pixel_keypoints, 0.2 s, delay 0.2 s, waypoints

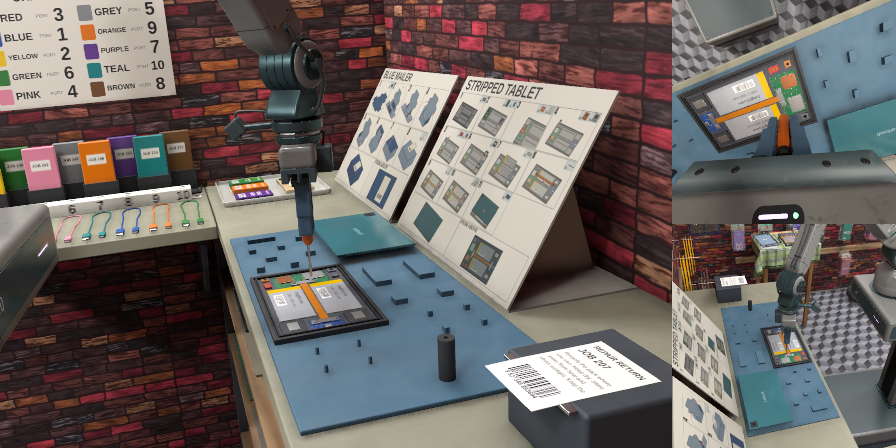R -43 1 952, 8 96 28, 1 -28 96, 15. Base. Camera 359, -8 -96 -28

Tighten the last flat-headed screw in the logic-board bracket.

R460382501467508509467503494 B500500500
